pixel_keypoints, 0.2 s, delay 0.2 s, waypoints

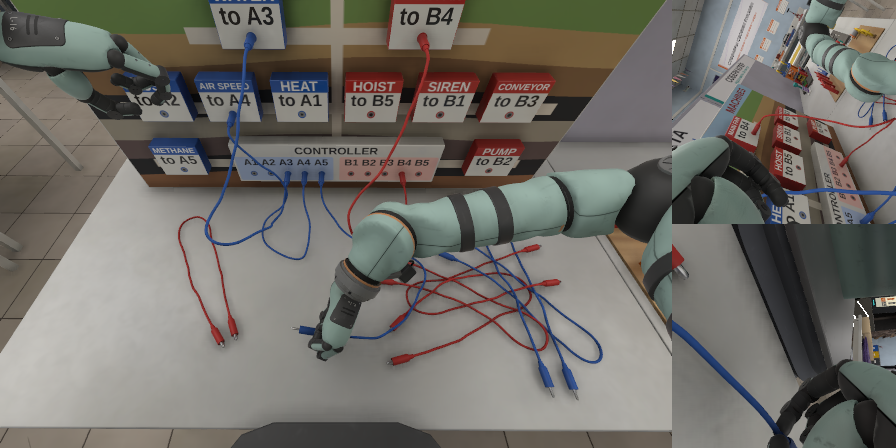R -30 172 455, -49 42 76, -23 79 -58, 0, tips 15 32 90, 17 45 91, 6 36 57. L -204 -129 321, 23 26 94, -94 32 14, 7, tips 14 -25 90, 15 -53 92, 5 -36 62. Base. Head 0 41. Camera 506, 0 -59 -80

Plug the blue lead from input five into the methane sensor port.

R528597259479618319474645306t501507496i500493497m500500497 L180168498305334500328318498t500500500i500500500m500500499 B500500500 E501500
